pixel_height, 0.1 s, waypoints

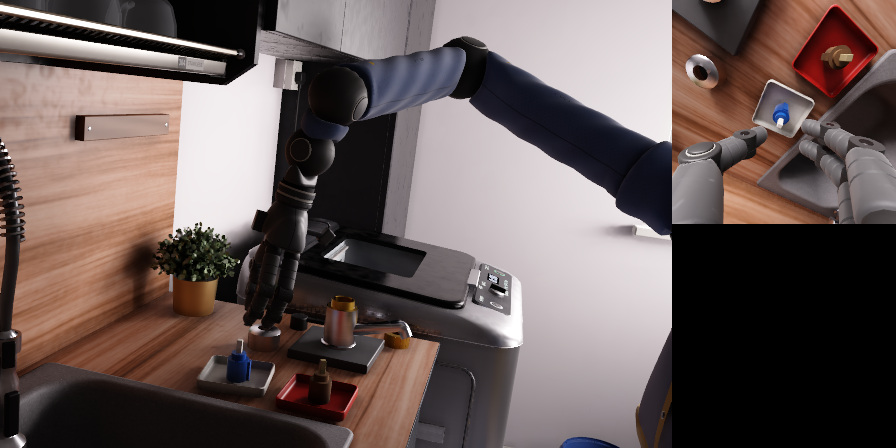R -88 360 1084, -22 97 -3, 30 4 -95, 43, tips 0 -33 176, 15 32 178, -15 32 178. Camera 490, 2 19 98, 99 -11 0

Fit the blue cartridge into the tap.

R245313116492530505499t500501500i500500500m500500500
